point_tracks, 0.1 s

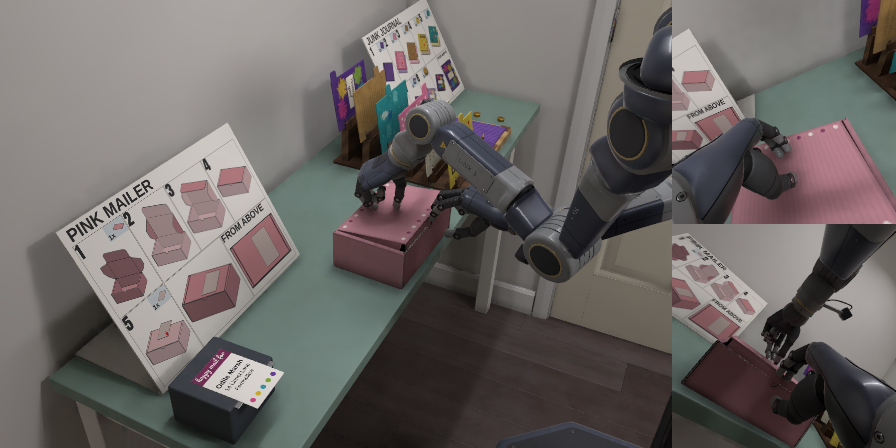R 208 -1 1305, -62 34 70, -60 -79 -14, 30, tips 14 25 124, 24 69 126, 6 69 125, -10 40 66, -21 40 59. L 98 -44 1341, 18 72 67, 94 6 -33, 28, tips 15 -25 125, 23 -69 126, 7 -67 125, -9 -40 63, -21 -39 57. Base. Camera 815, -1 -83 -56
0: (490.6, 199.6, 1.220)
1: (449.5, 232.4, 1.308)
2: (434.8, 212.3, 1.301)
3: (0.014, 0.025, 0.124)
4: (0.024, 0.069, 0.126)
5: (0.006, 0.069, 0.125)
6: (-0.010, 0.040, 0.066)
7: (-0.021, 0.040, 0.059)
10: (375.5, 153.4, 1.261)
11: (395.9, 201.6, 1.333)
12: (372.6, 200.4, 1.349)
13: (0.015, -0.025, 0.125)
14: (0.023, -0.069, 0.126)
15: (0.007, -0.067, 0.125)
16: (-0.009, -0.040, 0.063)
17: (-0.021, -0.039, 0.057)
base: (0.000, 0.000, 0.000)

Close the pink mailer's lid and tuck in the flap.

0: (490.5, 199.6, 1.220)
1: (449.4, 232.4, 1.308)
2: (434.6, 212.2, 1.301)
3: (0.015, 0.024, 0.124)
5: (0.006, 0.070, 0.125)
10: (375.6, 153.3, 1.260)
11: (396.7, 201.6, 1.332)
12: (372.1, 200.3, 1.348)
13: (0.015, -0.024, 0.125)
15: (0.007, -0.071, 0.126)
16: (-0.009, -0.040, 0.065)
17: (-0.021, -0.040, 0.059)
